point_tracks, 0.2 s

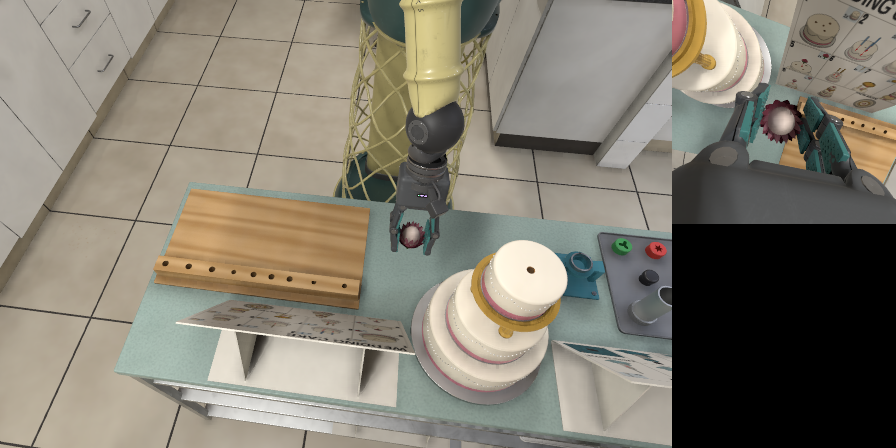R 140 26 793, -4 77 64, -99 -11 7, 47. Camera 991, -1 -54 -84
0: (421.3, 183.6, 0.716)
1: (428.6, 238.8, 0.790)
2: (392.6, 234.9, 0.795)

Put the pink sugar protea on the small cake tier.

0: (449.4, 174.9, 0.680)
1: (453.1, 233.3, 0.755)
2: (417.9, 229.6, 0.759)
